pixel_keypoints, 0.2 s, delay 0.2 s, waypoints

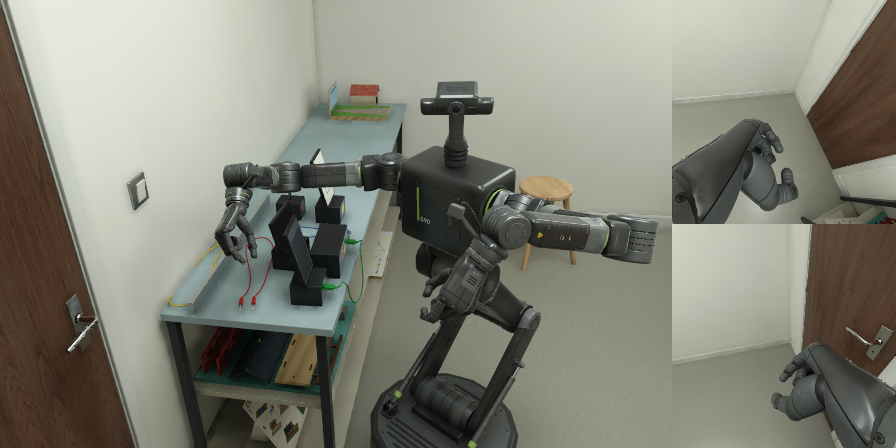R -217 79 1422, 48 88 -3, -68 35 -65, 9, tips 15 30 124, 15 64 125, 7 44 74, -10 40 66, -22 39 59. L 170 159 1144, -57 45 69, 24 -72 66, 14, tips 17 -27 106, 17 -67 107, 6 -44 74, -10 -41 67, -22 -39 60. Base. Camera 1078, -5 -88 -47

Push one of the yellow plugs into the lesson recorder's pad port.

R387449560409509556399515559t500500500i500500500m500500500l500500500 L628584500586610500584629500t500500500i500500500m500500499r500500500l500500499 B499499500
